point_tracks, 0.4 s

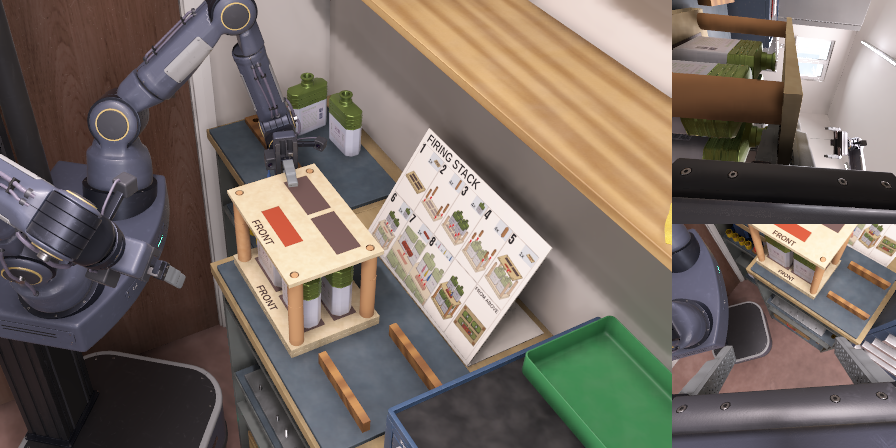R -286 65 1203, 20 28 94, 93 26 -28, 110. L -90 -80 1700, 19 66 -73, 1 -74 -67, 10. Base. Camera 1300, 1 -74 -67
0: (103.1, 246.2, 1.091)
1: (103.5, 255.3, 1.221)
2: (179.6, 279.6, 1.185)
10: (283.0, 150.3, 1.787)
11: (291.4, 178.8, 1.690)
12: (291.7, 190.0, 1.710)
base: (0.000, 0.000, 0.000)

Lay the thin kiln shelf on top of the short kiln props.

0: (103.0, 246.2, 1.091)
1: (103.5, 255.3, 1.221)
2: (179.5, 279.6, 1.185)
10: (282.6, 150.3, 1.787)
11: (290.8, 175.5, 1.683)
12: (291.4, 192.8, 1.714)
